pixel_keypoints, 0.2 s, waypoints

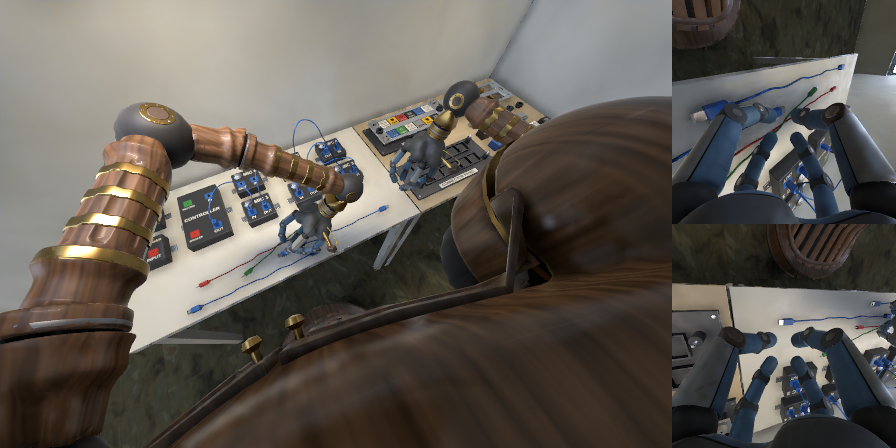R 235 -148 780, -29 60 75, -93 -35 -8, 36, tips 0 -28 179, 27 0 179, 0 28 179, -27 0 179. L -149 68 751, -65 59 47, -16 51 -85, 35, tips 0 28 179, 28 0 179, 0 -28 179, -27 0 179. Base. Camera 759, 0 -47 -88

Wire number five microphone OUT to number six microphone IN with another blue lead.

R586392500t500500500i500500500m500500500r500500500 L471504527449542529452530516i500500500m500499500r500501501 B500500500
